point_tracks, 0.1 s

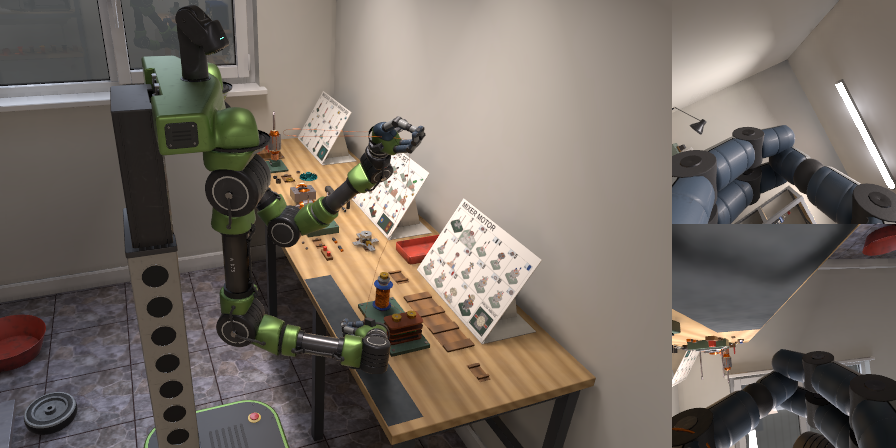R 35 291 1619, -53 -7 84, -83 23 -51, 0, tips 0 -1 143, 12 2 145, -12 2 145. L 187 -217 1322, 52 -2 -85, -58 -74 -34, 0, tips 0 0 143, 12 -3 145, -12 -2 145. Base. Camera 1074, 3 -88 -47
0: (371.8, 334.3, 1.518)
1: (350.1, 323.2, 1.624)
2: (344.4, 325.4, 1.614)
3: (0.000, -0.001, 0.143)
4: (0.012, 0.002, 0.145)
5: (-0.012, 0.002, 0.145)
10: (384.1, 138.3, 1.424)
11: (412.5, 127.2, 1.319)
12: (417.0, 133.9, 1.326)
13: (0.000, 0.000, 0.143)
14: (0.012, -0.003, 0.145)
15: (-0.012, -0.002, 0.145)
base: (0.000, 0.000, 0.000)

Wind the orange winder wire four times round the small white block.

0: (365.7, 326.1, 1.547)
1: (344.3, 316.6, 1.652)
2: (338.7, 318.9, 1.642)
3: (0.000, 0.016, 0.133)
4: (0.012, -0.013, 0.137)
5: (-0.012, -0.013, 0.137)
10: (380.7, 135.8, 1.440)
11: (408.3, 124.6, 1.334)
12: (412.9, 131.4, 1.341)
13: (0.000, -0.017, 0.132)
14: (0.012, 0.012, 0.138)
15: (-0.012, 0.012, 0.138)
